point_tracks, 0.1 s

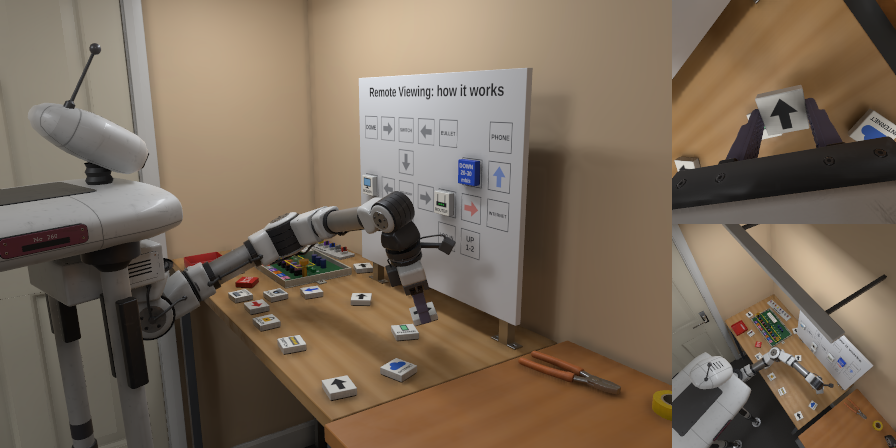R 175 175 1151, 30 88 36, 4 36 -93, 49. Base. Camera 523, -3 -97 -23
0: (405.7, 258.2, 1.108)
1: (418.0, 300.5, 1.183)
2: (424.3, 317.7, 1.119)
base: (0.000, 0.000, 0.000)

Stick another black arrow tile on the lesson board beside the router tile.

0: (396.8, 249.3, 1.115)
1: (416.7, 287.7, 1.190)
2: (419.4, 304.6, 1.136)
